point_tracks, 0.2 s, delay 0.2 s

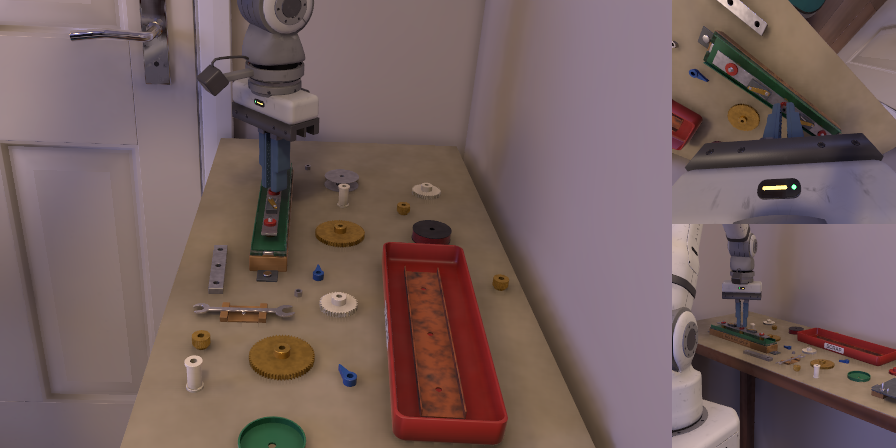R -79 -57 925, -4 88 47, -71 -36 61, 7. Base. Camera 444, 5 -88 -47
0: (273.8, 87.2, 0.869)
1: (280.4, 181.6, 0.917)
2: (266.6, 174.8, 0.934)
base: (0.000, 0.000, 0.000)

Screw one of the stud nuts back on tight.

0: (273.2, 86.7, 0.868)
1: (285.3, 182.5, 0.914)
2: (260.7, 173.1, 0.936)
